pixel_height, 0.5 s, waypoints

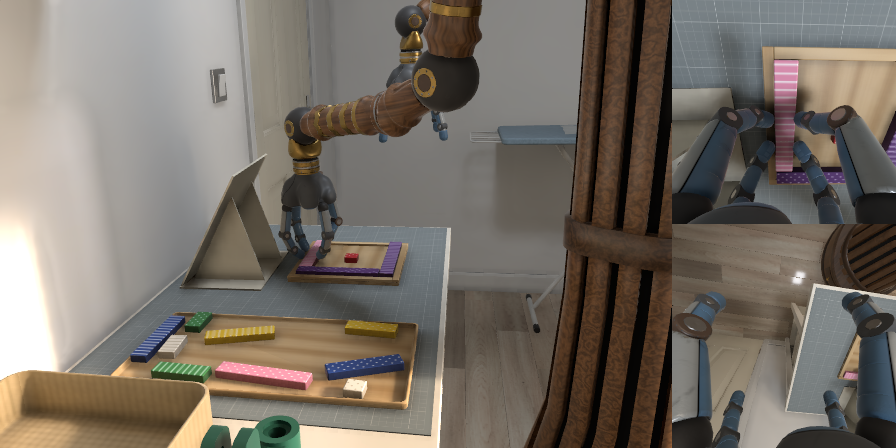R 195 243 1654, 0 100 0, -74 0 -67, 195, tips 0 -110 179, 109 0 179, 0 109 179, -109 0 179. L -73 455 1329, 2 100 2, 82 -3 57, 46, tips 0 32 179, 32 0 179, 0 -33 179, -33 0 179. Base. Camera 490, -1 29 96, 100 4 0

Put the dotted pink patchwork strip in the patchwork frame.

R410130248500500500500t500500500m500500500 L310236066500506500501t500500500i500500500m500500500r499500500 B500500500
